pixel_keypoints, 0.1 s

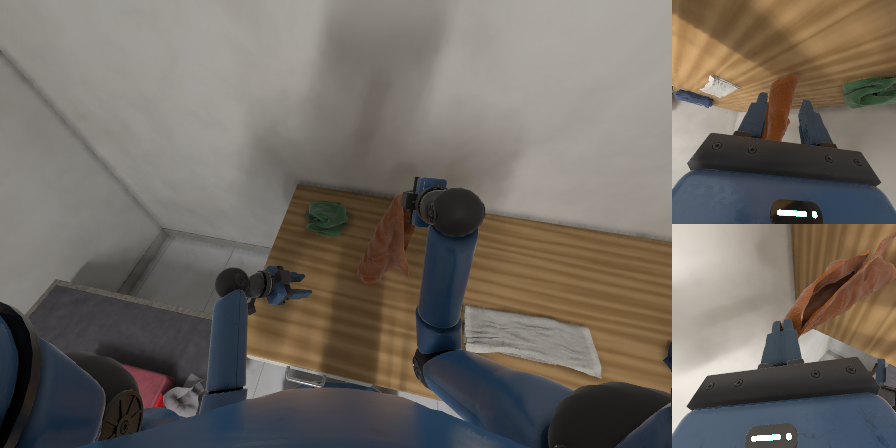R 178 -63 634, -2 -20 98, -9 98 20, 3. L -98 182 801, 65 19 73, -43 -71 56, 45. Base. Head 3 54. Camera 1758, 0 -58 -81

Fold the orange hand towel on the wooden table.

R593468500575453501574463499 L432589500 B500500500 E500500
